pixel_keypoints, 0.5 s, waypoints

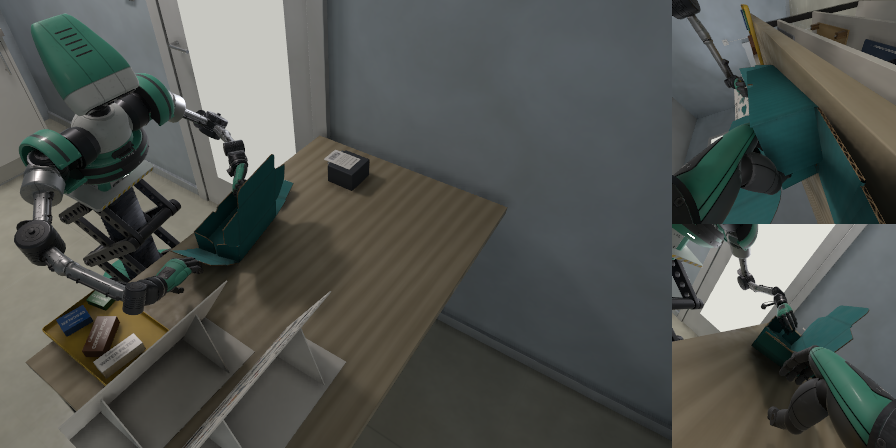R -434 159 1374, 18 38 91, 34 -89 31, 48, tips 15 16 124, 21 78 125, 4 78 125, -13 79 121, -27 81 109. L -264 -79 1628, 79 61 -3, 49 -61 63, 0, tips 17 -43 122, 22 -55 125, 5 -55 125, -12 -50 120, -28 -53 109. Base. Camera 1931, -1 -73 -69

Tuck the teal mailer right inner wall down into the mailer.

R333540499347580497359545500t500500500i500501500m500500500r500500500l500501500 L395433501424463501421468501t503473485i497520490m500506497r501505497l500500500 B500500500
